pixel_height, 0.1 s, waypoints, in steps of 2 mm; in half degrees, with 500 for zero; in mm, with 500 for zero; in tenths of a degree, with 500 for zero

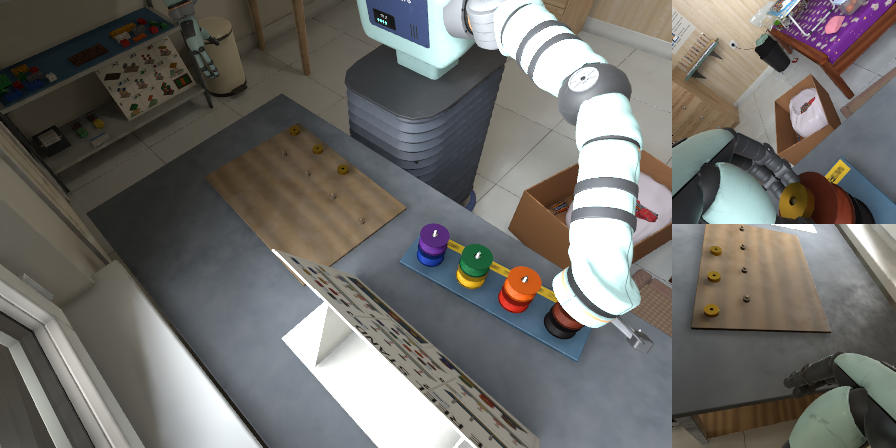R -362 599 1019, 30 89 33, 2 34 -94, 81, tips 13 -10 103, 18 89 104, 3 90 105. L 354 654 311, 0 100 0, -63 0 -77, 24, tips 13 -20 104, 20 -57 105, 5 -57 105. Base. Camera 1500, -6 80 60, 100 7 0

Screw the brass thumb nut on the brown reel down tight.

R214057451t500500500i500500500m500500500 L579301423499545500480t502478494i499508498m500511497 B500499500
